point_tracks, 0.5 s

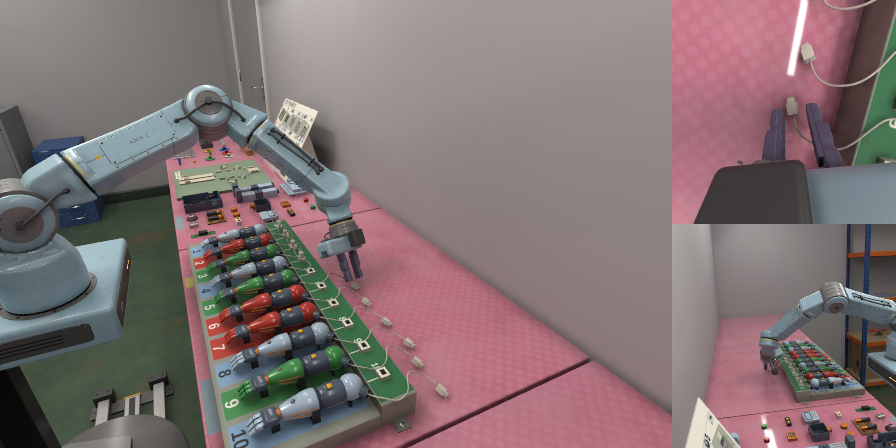R 46 112 887, 28 95 -9, -70 14 -70, 23. Base. Camera 492, -3 -90 -44
0: (340.3, 222.0, 0.897)
1: (361.4, 270.0, 0.902)
2: (349.0, 274.4, 0.871)
base: (0.000, 0.000, 0.000)

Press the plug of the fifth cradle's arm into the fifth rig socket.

0: (338.7, 228.6, 0.900)
1: (359.9, 276.3, 0.905)
2: (347.5, 280.9, 0.875)
